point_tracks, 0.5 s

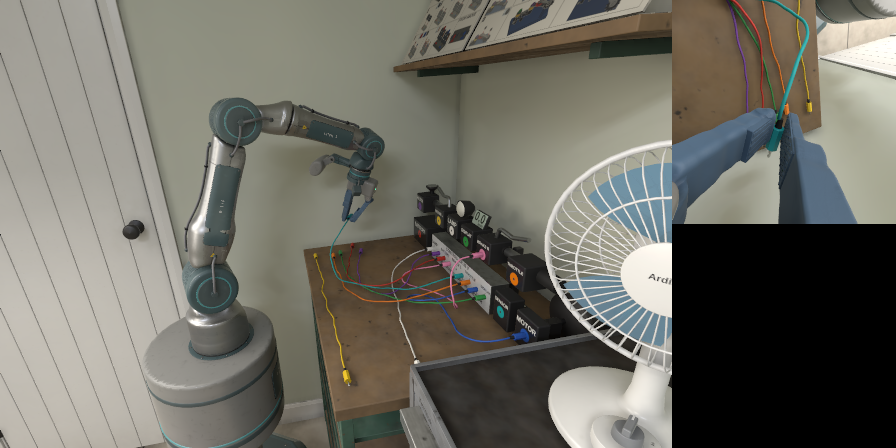R 36 -22 1163, -22 83 51, -91 -37 21, 11. Base. Camera 568, -7 -93 -35
0: (355.7, 182.8, 1.101)
1: (350.6, 217.8, 1.159)
2: (341.8, 214.2, 1.166)
base: (0.000, 0.000, 0.000)

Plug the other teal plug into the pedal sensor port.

0: (383.3, 193.9, 0.977)
1: (379.6, 231.2, 1.042)
2: (371.8, 226.7, 1.055)
